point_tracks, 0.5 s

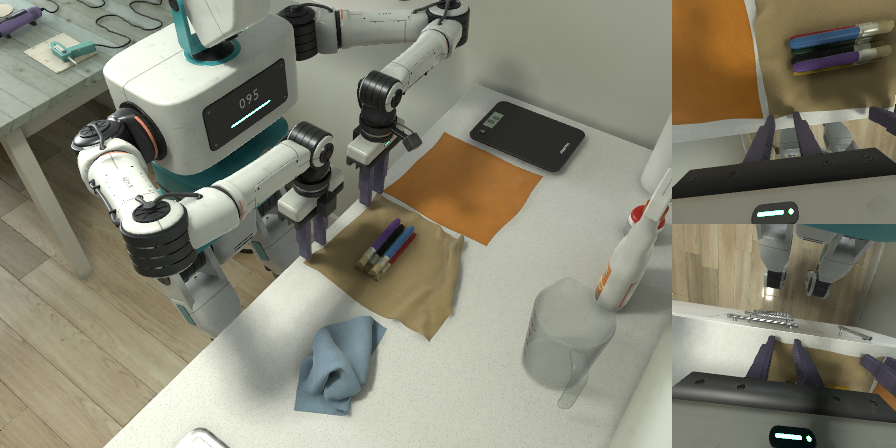R -45 41 1185, -1 65 76, 61 -60 52, 34. L 74 -64 1277, -2 65 76, -60 60 -53, 34. Base. Camera 1837, -3 -68 -74
0: (310.6, 202.0, 1.094)
1: (302.9, 252.9, 1.170)
2: (320.3, 235.7, 1.199)
10: (374.5, 149.2, 1.186)
11: (363.2, 199.8, 1.262)
12: (378.0, 184.9, 1.291)
base: (0.000, 0.000, 0.000)

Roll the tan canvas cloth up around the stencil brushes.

0: (314.5, 208.2, 1.101)
1: (306.0, 258.5, 1.178)
2: (323.4, 241.4, 1.206)
10: (375.2, 154.0, 1.193)
11: (363.9, 203.9, 1.270)
12: (378.8, 189.1, 1.298)
